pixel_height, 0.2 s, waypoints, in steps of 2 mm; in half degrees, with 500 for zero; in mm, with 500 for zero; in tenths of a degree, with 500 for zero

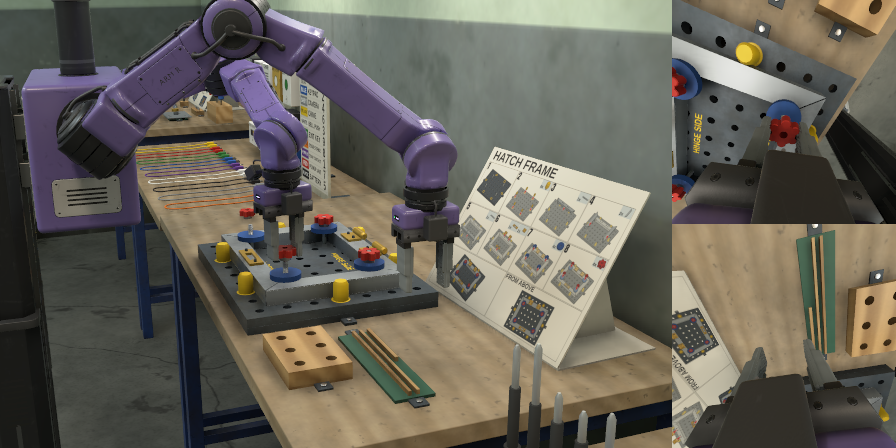R 134 442 1217, 0 100 0, -94 0 -33, 54. L -99 452 1412, 0 100 0, -87 0 -50, 37. Base. Camera 1384, 0 27 96, 100 1 0

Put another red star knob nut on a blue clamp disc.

R423279471500499499500 L284253463499501500491 B499500500
